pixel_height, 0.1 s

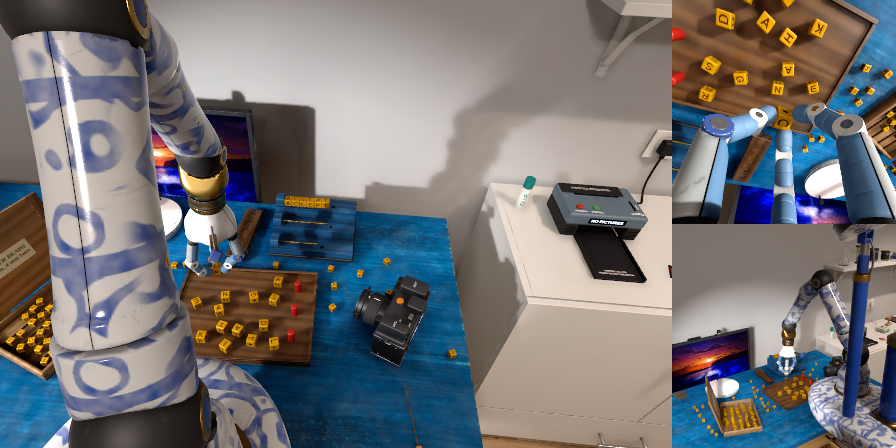R -211 603 530, -7 100 -1, -98 -7 20, 18, tips 0 -17 147, 16 9 147, -14 8 146. Base. Camera 731, 2 68 73, 100 -3 0

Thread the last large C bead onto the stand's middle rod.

R243248129500538497485t500504499i494496497m504498498 B500500500
